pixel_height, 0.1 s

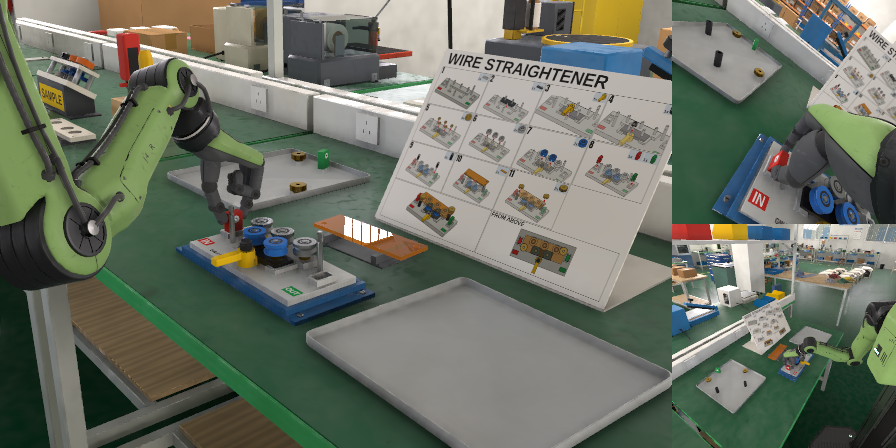R -148 366 1016, 0 100 2, 75 -1 66, 10, tips 16 30 124, 15 64 125, 7 45 62, -10 43 56. Base. Camera 423, 0 35 94, 100 -1 0

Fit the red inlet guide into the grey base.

R232211058500500500502t500498500i500502500m500498501r500498500 B500500500
